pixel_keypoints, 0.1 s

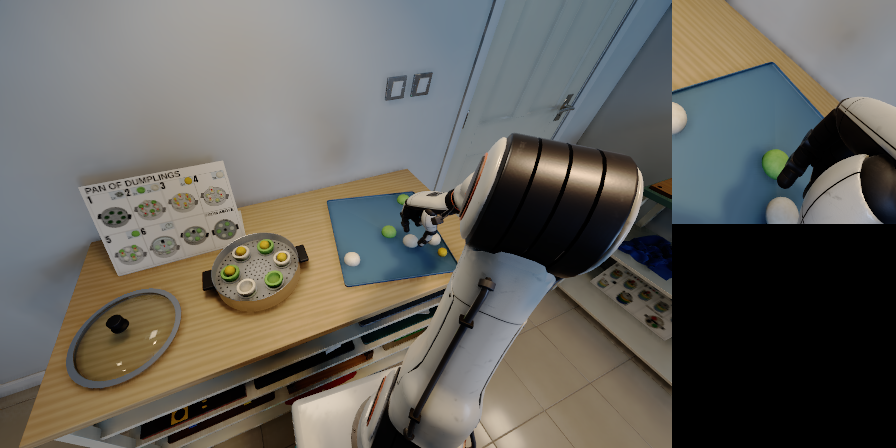R 250 32 853, -1 71 70, -48 -62 62, 27, tips 21 33 177, 22 101 178, 9 62 105, -14 57 94, -30 55 85. Base. Camera 748, 0 -72 -70

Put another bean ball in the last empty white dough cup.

R602472518599522512586506518t500500500i500500500m500500500r500500500l500500500 B500500500
